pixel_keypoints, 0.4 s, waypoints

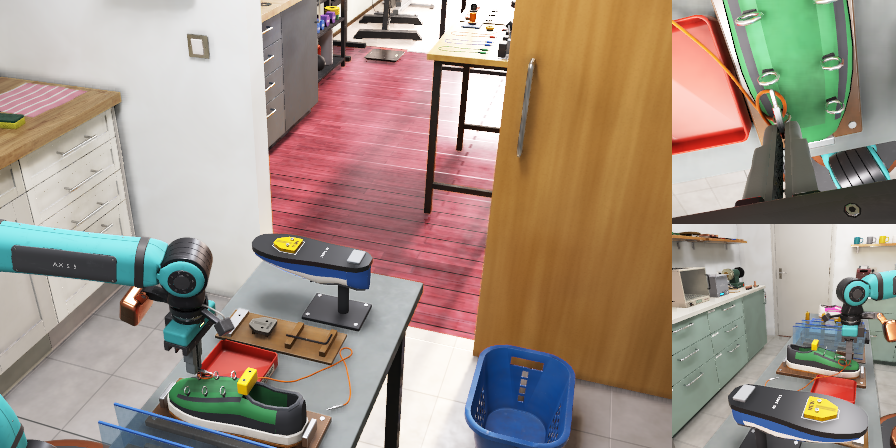R -270 268 1349, -4 86 51, -34 47 -82, 4. Camera 1851, 0 -87 -50

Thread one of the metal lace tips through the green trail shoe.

R361637497367706496362716499
